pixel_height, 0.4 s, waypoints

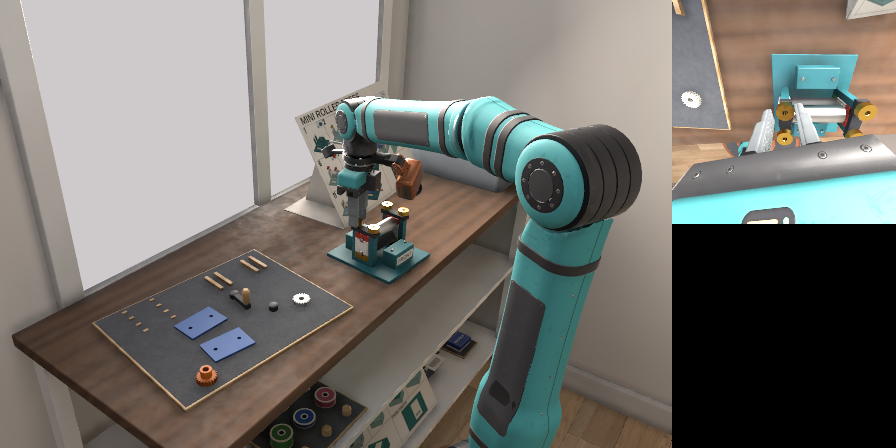R 56 620 1184, 0 100 0, 46 0 89, 30. Camera 740, 1 47 88, 100 -2 0

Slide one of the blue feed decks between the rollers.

R344209156500466500562
